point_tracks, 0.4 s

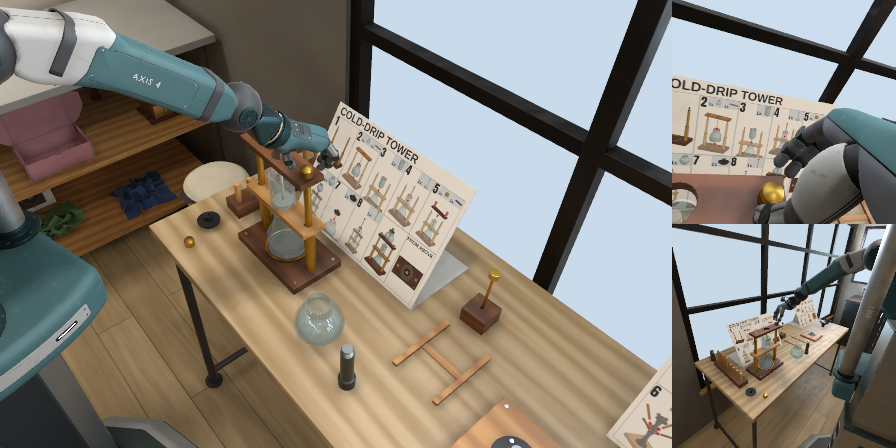R -56 -119 1076, -6 43 90, 99 -11 12, 40, tips 15 19 125, 22 75 125, 4 74 125. Base. Camera 993, 0 -72 -70
0: (306.8, 124.3, 0.968)
1: (289.9, 162.5, 1.073)
2: (321.2, 159.4, 1.080)
3: (0.015, 0.019, 0.125)
4: (0.022, 0.075, 0.125)
5: (0.004, 0.074, 0.125)
base: (0.000, 0.000, 0.000)

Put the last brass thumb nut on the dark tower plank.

0: (289.9, 87.7, 0.938)
1: (273.8, 134.3, 1.038)
2: (305.1, 129.4, 1.049)
3: (0.015, 0.020, 0.125)
4: (0.022, 0.074, 0.125)
